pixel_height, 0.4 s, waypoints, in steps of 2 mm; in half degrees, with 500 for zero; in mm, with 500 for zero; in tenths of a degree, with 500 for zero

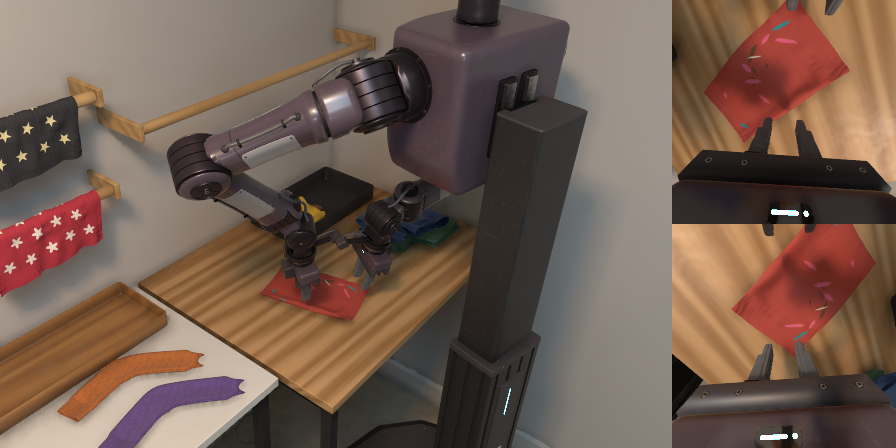R 89 950 1221, -17 97 19, -41 -25 88, 31. L -54 949 1176, 2 97 25, 40 22 -89, 33. Base. Camera 1822, 1 54 84, 100 -3 0

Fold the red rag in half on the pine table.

R365272431493451488503 L327297431491450494500 B500500500
